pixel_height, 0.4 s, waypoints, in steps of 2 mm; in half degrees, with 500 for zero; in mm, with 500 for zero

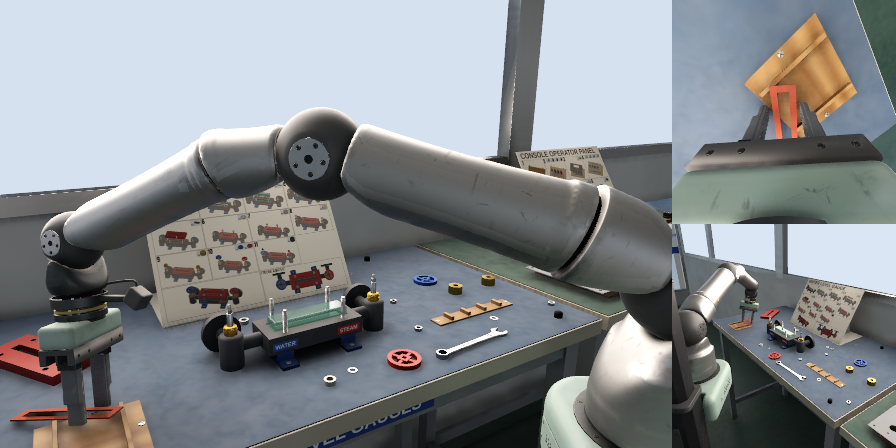R -331 390 568, 7 98 -20, -10 -19 -98, 44. Camera 1262, 0 24 97, 100 0 0

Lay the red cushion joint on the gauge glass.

R089405436500500500480
